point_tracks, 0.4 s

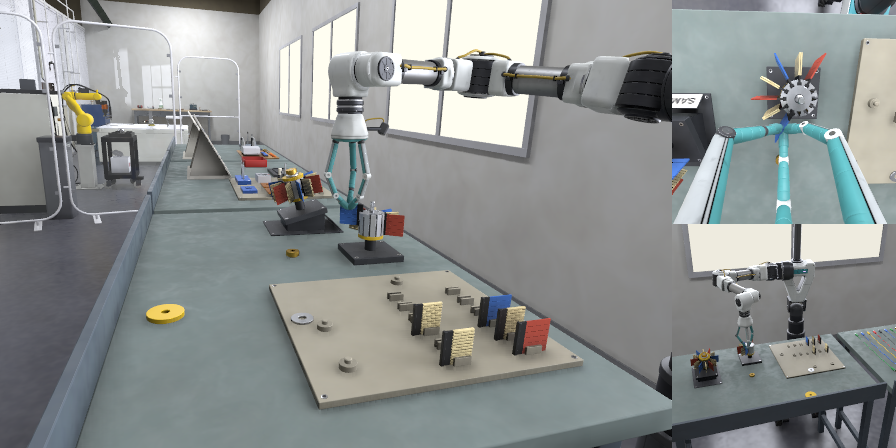R 29 -45 1045, -1 97 24, -21 23 -95, 0, tips 0 -8 198, 4 2 199, -4 2 199. Base. Camera 1179, 4 -97 -25
0: (348.5, 150.7, 1.016)
1: (348.6, 202.7, 1.054)
2: (346.9, 204.4, 1.035)
3: (0.000, -0.008, 0.198)
4: (0.004, 0.002, 0.199)
5: (-0.004, 0.002, 0.199)
base: (0.000, 0.000, 0.000)

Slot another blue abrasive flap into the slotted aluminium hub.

0: (348.3, 157.2, 1.020)
1: (348.9, 208.2, 1.065)
2: (346.0, 211.2, 1.032)
3: (0.000, 0.005, 0.193)
4: (-0.016, -0.010, 0.189)
5: (0.015, -0.009, 0.189)
